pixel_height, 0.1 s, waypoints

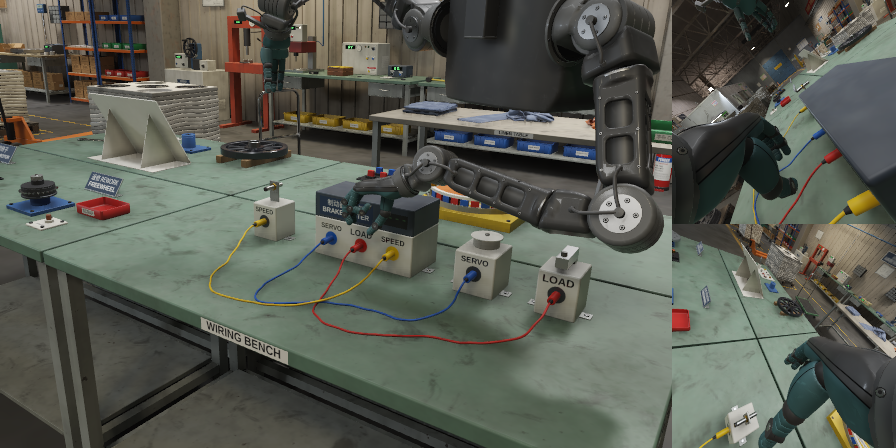R -165 145 1508, -6 100 -7, -9 6 99, 96, tips 15 -12 123, 21 106 124, 4 106 125, -13 107 122. L 61 402 1213, -32 94 12, 80 33 -50, 34, tips 15 -22 124, 24 -71 125, 7 -71 125, -10 -40 66. Base. Camera 536, 0 32 95, 100 -1 0

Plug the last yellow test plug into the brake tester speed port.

R268086391 L344204175505500517501t500500500i499500500m500500500r500500500 B501500500
